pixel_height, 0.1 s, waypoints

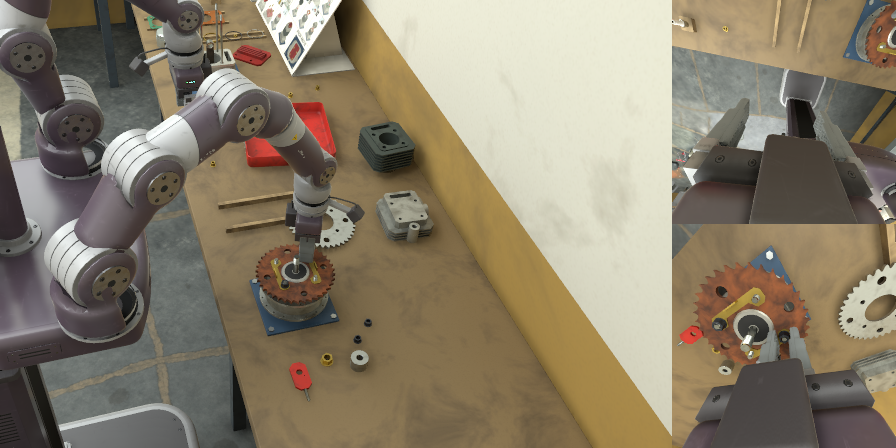R 34 1090 1053, -1 100 0, 5 0 100, 18. L -212 892 1214, 0 100 0, 32 0 -95, 94. Base. Camera 1199, 6 69 72, 100 -9 0

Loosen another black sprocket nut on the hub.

R306250110500502500500 L188114306499500501500 B500500500
